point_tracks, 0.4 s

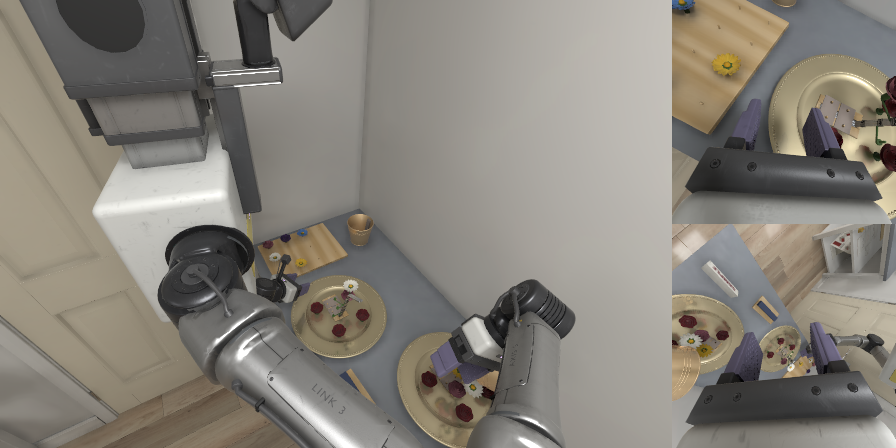R 208 253 571, -56 69 45, -81 -38 -44, 60. L -127 206 1116, 55 -2 84, 76 43 -49, 53. Base. Camera 975, 0 -75 -66
0: (507.3, 329.2, 0.517)
1: (467.1, 370.2, 0.588)
2: (437.4, 361.9, 0.553)
10: (273.7, 289.1, 1.016)
11: (305.8, 288.1, 1.098)
12: (290.9, 277.0, 1.134)
base: (0.000, 0.000, 0.000)

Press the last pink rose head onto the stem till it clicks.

0: (507.2, 329.1, 0.517)
1: (467.0, 370.1, 0.588)
2: (437.3, 361.8, 0.553)
10: (264.5, 271.4, 1.076)
11: (293.1, 267.4, 1.170)
12: (277.0, 259.7, 1.197)
